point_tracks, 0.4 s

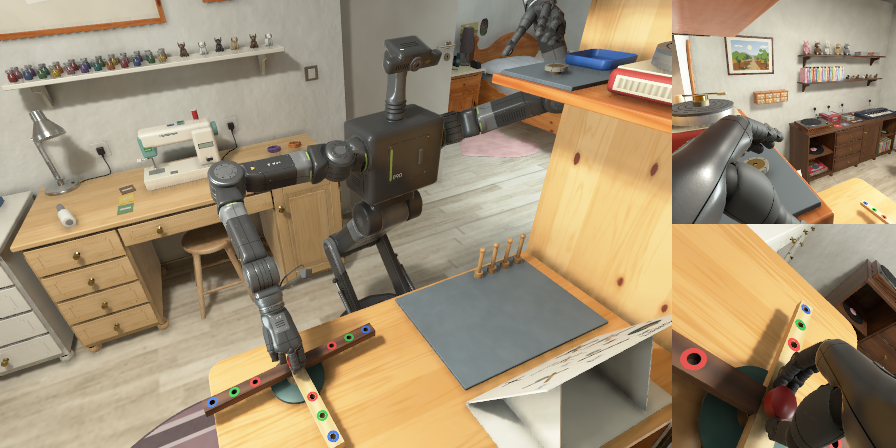R -100 323 914, 6 83 56, 44 48 -76, 27, tips 14 25 124, 23 67 125, 6 67 125, -10 41 57, -22 41 51. L 426 -412 870, -54 84 -2, -21 -11 97, 96, tips 15 12 123, 21 -106 124, 4 -106 125, -13 -107 122, -28 -104 102. Base. Camera 848, -7 -83 -55
0: (286.3, 324.0, 0.846)
1: (289.6, 351.0, 0.931)
2: (296.6, 365.6, 0.896)
3: (0.014, 0.025, 0.124)
4: (0.023, 0.067, 0.125)
5: (0.006, 0.067, 0.125)
6: (-0.010, 0.041, 0.057)
7: (-0.022, 0.041, 0.051)
10: (550.0, -1.9, 0.873)
11: (505.8, 50.3, 0.927)
12: (541.0, 32.6, 0.814)
13: (0.015, 0.012, 0.123)
14: (0.021, -0.106, 0.124)
15: (0.004, -0.106, 0.125)
16: (-0.013, -0.107, 0.122)
17: (-0.028, -0.104, 0.102)
base: (0.000, 0.000, 0.000)

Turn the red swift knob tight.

0: (286.0, 323.9, 0.846)
1: (294.1, 352.4, 0.926)
2: (291.9, 363.8, 0.900)
3: (0.018, 0.038, 0.121)
4: (0.022, 0.059, 0.123)
5: (0.006, 0.062, 0.122)
6: (-0.010, 0.043, 0.056)
7: (-0.022, 0.042, 0.051)
10: (550.1, -1.7, 0.873)
11: (505.9, 50.3, 0.927)
12: (541.1, 32.6, 0.814)
